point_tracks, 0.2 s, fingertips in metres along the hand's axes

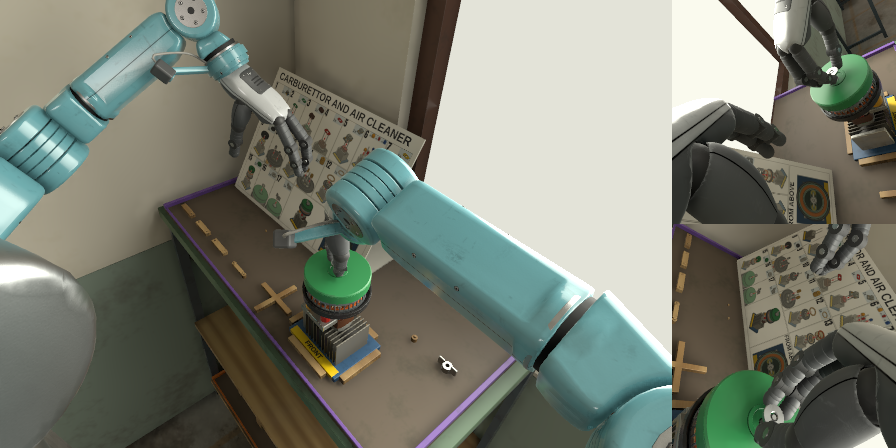R 4 51 595, -4 75 66, -7 -67 74, 12, tips 16 33 124, 24 60 125, 7 60 125. L -109 -104 670, -4 76 65, -94 -25 25, 96, tips 15 12 123, 24 -106 124, 6 -106 125. Base. Camera 620, 4 -77 -64
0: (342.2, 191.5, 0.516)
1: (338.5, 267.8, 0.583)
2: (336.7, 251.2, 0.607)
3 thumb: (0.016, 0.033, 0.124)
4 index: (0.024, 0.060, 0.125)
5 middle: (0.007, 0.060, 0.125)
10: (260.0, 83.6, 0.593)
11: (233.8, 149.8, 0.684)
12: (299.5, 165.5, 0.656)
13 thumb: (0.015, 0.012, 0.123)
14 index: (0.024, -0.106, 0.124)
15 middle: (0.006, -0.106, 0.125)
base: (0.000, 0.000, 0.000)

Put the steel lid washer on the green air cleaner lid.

0: (342.6, 196.0, 0.517)
1: (337.9, 267.5, 0.590)
2: (336.8, 256.9, 0.605)
3 thumb: (0.017, 0.040, 0.122)
4 index: (0.023, 0.056, 0.123)
5 middle: (0.006, 0.057, 0.124)
